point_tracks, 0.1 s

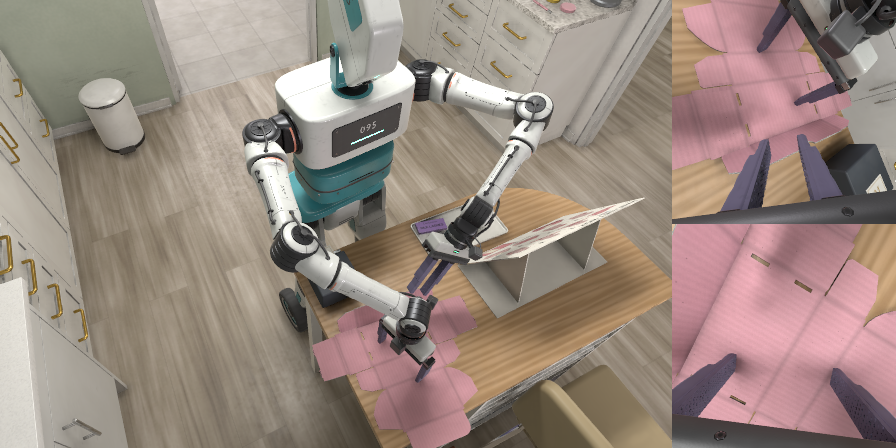R 169 350 1194, -1 59 81, 66 61 -44, 126. L 220 171 1209, -46 77 44, -83 -21 -51, 36. Base. Camera 1183, 1 -59 -81
0: (405.8, 338.7, 1.097)
1: (379.9, 336.3, 1.226)
2: (420.3, 377.5, 1.162)
10: (443.4, 253.9, 1.157)
11: (409.9, 286.1, 1.194)
12: (425.6, 288.9, 1.223)
base: (0.000, 0.000, 0.000)

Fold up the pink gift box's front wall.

0: (404.8, 340.3, 1.108)
1: (378.9, 337.4, 1.237)
2: (419.4, 378.3, 1.174)
10: (443.7, 254.8, 1.157)
11: (410.1, 286.8, 1.195)
12: (425.8, 289.7, 1.224)
